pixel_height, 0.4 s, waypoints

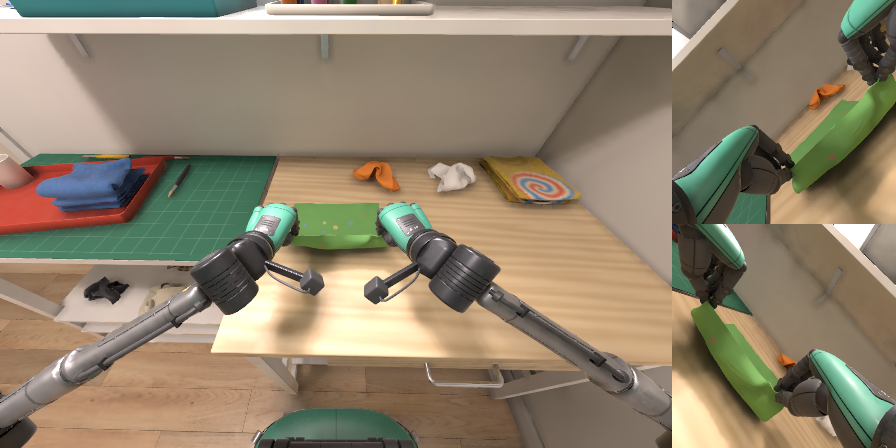R 104 366 314, 1 87 49, -34 -46 82, 0, tips 15 45 124, 22 52 126, 5 49 126, -13 47 122, -28 49 109. L -97 368 317, 0 88 48, -21 47 -86, 0, tips 14 -44 124, 23 -51 126, 3 -45 124, -12 -47 122, -27 -49 109. Base. Head 0 36. Camera 457, 0 73 68, 100 0 0

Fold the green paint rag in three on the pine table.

R384257061484500500500t504530484i497482492m500490495r500501500l500500500 L290257057485500500500t505471485i495520490m502507496l500500500 B500500500
